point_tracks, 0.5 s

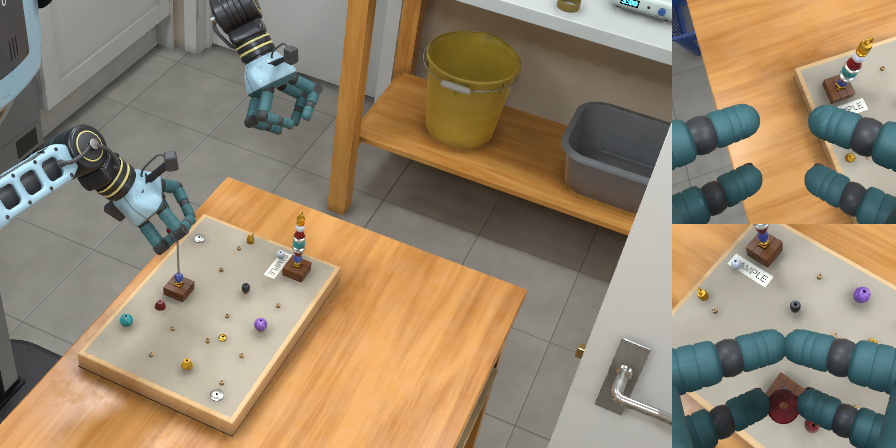R -225 8 1518, 63 49 60, 17 67 -72, 0, tips 19 -6 108, 19 7 108, -19 14 109, -19 -15 109. L -65 -153 1632, 44 89 13, -71 43 -56, 22, tips 19 19 109, 19 -19 109, -19 -19 109, -19 19 109. Base. Camera 2086, 8 -74 -67
0: (128.8, 188.3, 1.446)
1: (187.8, 223.7, 1.525)
2: (188.6, 232.4, 1.511)
3: (0.019, -0.006, 0.108)
4: (0.019, 0.007, 0.108)
5: (-0.019, 0.014, 0.109)
6: (-0.019, -0.015, 0.109)
10: (262.8, 63.9, 1.617)
11: (286.0, 135.1, 1.621)
12: (304.5, 125.5, 1.644)
13: (0.019, 0.019, 0.109)
14: (0.019, -0.019, 0.109)
15: (-0.019, -0.019, 0.109)
16: (-0.019, 0.019, 0.109)
base: (0.000, 0.000, 0.000)

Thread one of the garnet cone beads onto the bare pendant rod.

0: (133.7, 190.1, 1.448)
1: (192.4, 225.3, 1.528)
2: (193.3, 234.1, 1.513)
3: (0.019, -0.005, 0.108)
4: (0.019, 0.006, 0.107)
5: (-0.019, 0.012, 0.107)
6: (-0.019, -0.013, 0.107)
10: (262.9, 63.9, 1.617)
11: (286.0, 135.1, 1.621)
12: (304.6, 125.5, 1.644)
